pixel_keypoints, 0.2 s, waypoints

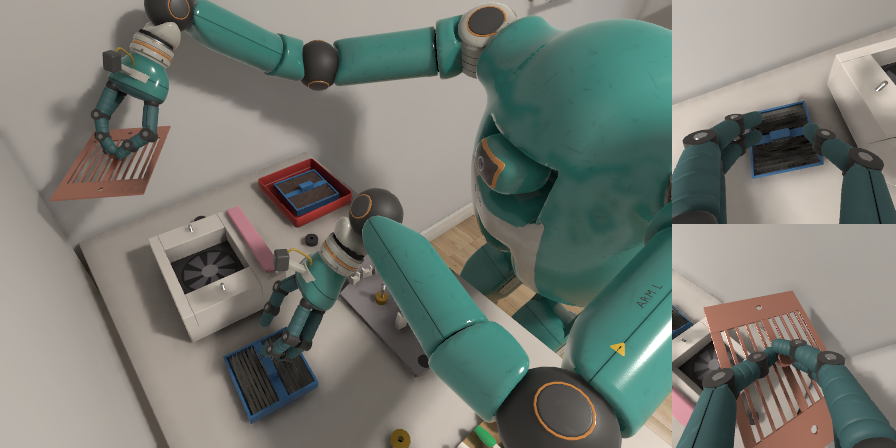R -351 -121 653, -40 92 5, -92 -40 4, 2, tips 0 -14 145, 12 -5 142, -12 15 146. L -95 160 606, -63 73 25, -30 -53 79, 45, tips 0 30 145, 12 -32 147, -12 -32 147. Base. Camera 629, 2 -72 -69

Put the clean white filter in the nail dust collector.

R307278499284386499274380499t500511495i500498498m500482492 L484585504430646503440699498t500502500i500499500m500500500 B500500500
